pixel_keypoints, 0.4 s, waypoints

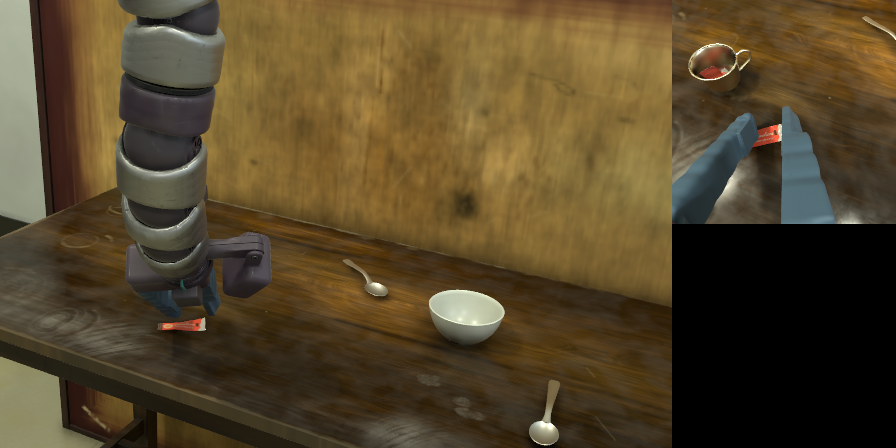R -185 111 1171, 1 38 93, 100 -7 1, 36. Camera 592, 6 -93 -37

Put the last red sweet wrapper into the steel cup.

R349584506344624505383620505
